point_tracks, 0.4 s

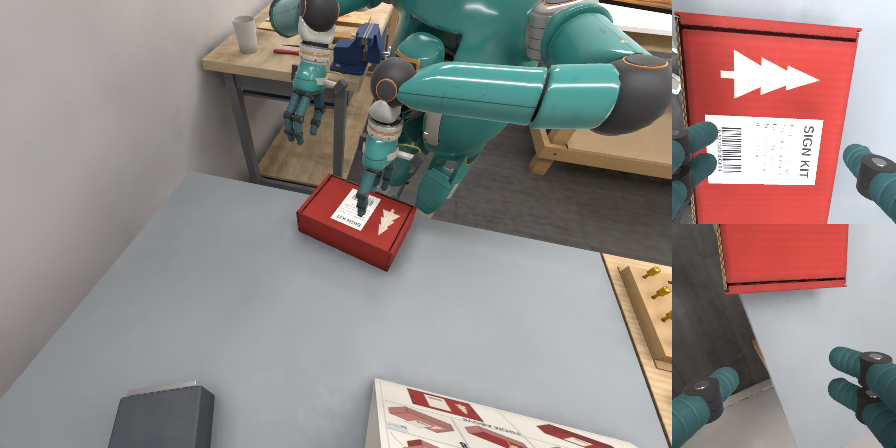R -71 -210 704, -17 81 56, -44 44 -78, 59, tips 0 -39 146, 12 38 147, -12 37 147. L 75 -60 651, -7 69 72, -46 62 -64, 83, tips 0 48 146, 12 -51 147, -12 -53 147. Base. Camera 607, 2 -63 -78
0: (310.8, 74.8, 0.637)
1: (312.9, 128.0, 0.735)
2: (294.8, 135.2, 0.673)
3: (0.000, -0.039, 0.146)
4: (0.012, 0.038, 0.147)
5: (-0.012, 0.037, 0.147)
10: (379.9, 145.5, 0.565)
11: (360.2, 209.3, 0.618)
12: (379.2, 181.9, 0.684)
13: (0.000, 0.048, 0.146)
14: (0.012, -0.051, 0.147)
15: (-0.012, -0.053, 0.147)
base: (0.000, 0.000, 0.000)

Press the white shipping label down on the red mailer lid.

0: (310.8, 75.6, 0.638)
1: (313.6, 128.3, 0.738)
2: (294.1, 136.3, 0.671)
3: (0.000, -0.042, 0.145)
4: (0.012, 0.041, 0.147)
5: (-0.012, 0.040, 0.147)
10: (426.1, 144.8, 0.515)
11: (400.8, 213.8, 0.570)
12: (416.6, 184.5, 0.633)
13: (0.000, 0.049, 0.146)
14: (0.012, -0.049, 0.147)
15: (-0.012, -0.048, 0.147)
